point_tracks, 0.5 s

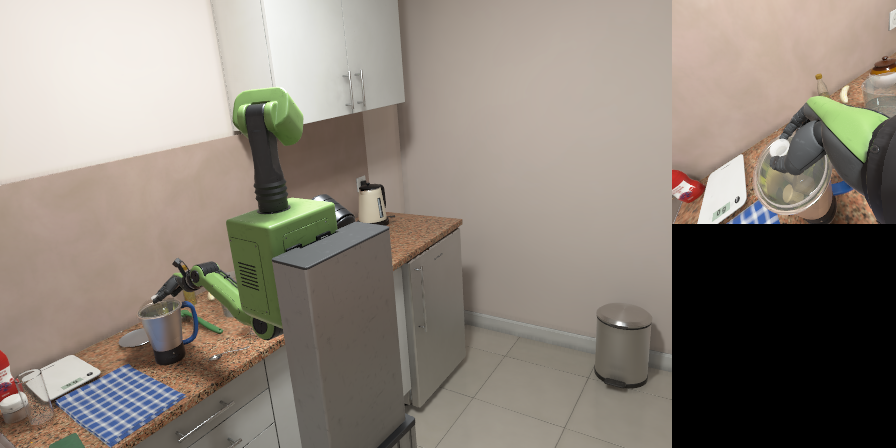R -564 232 1576, -77 64 5, -17 -28 94, 18, tips 17 23 125, 17 66 126, 7 45 63, -10 43 55. Base. Camera 1703, -11 -95 -29
0: (186.0, 272.1, 1.570)
1: (156.5, 298.4, 1.558)
2: (158.5, 293.4, 1.594)
3: (0.017, 0.023, 0.125)
4: (0.017, 0.066, 0.126)
5: (0.007, 0.045, 0.063)
6: (-0.010, 0.043, 0.055)
base: (0.000, 0.000, 0.000)

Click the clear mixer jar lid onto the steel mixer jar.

0: (186.1, 277.1, 1.575)
1: (157.4, 302.7, 1.571)
2: (158.6, 299.9, 1.592)
3: (0.018, 0.054, 0.114)
4: (0.020, 0.036, 0.114)
6: (-0.011, 0.042, 0.056)
